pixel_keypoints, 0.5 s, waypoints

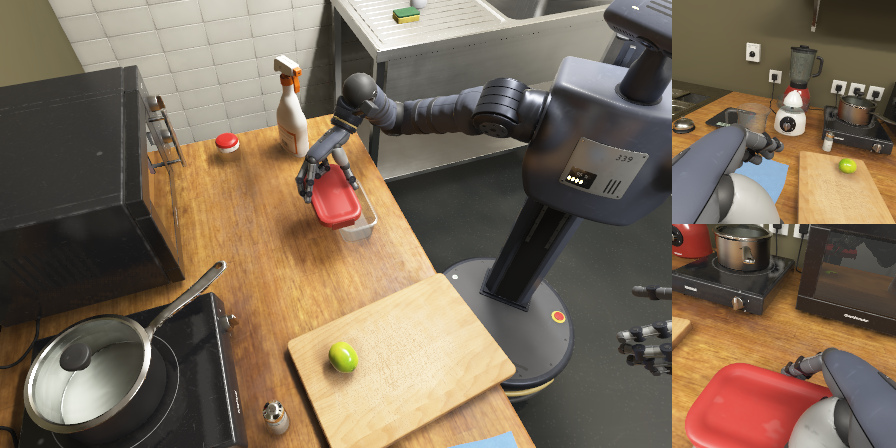R -12 -74 933, 16 91 38, -95 25 -19, 95, tips 14 -9 124, 24 102 126, 6 101 125, -10 43 56, -22 41 51. L 406 123 570, -67 17 73, 61 -43 66, 96, tips 15 12 123, 21 -106 124, 4 -106 125, -13 -107 122, -28 -104 102. Camera 782, -1 -64 -77

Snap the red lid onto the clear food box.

R492367522527436509485455518t500523504i499488503m500485500r500500500l500500500 L890632500
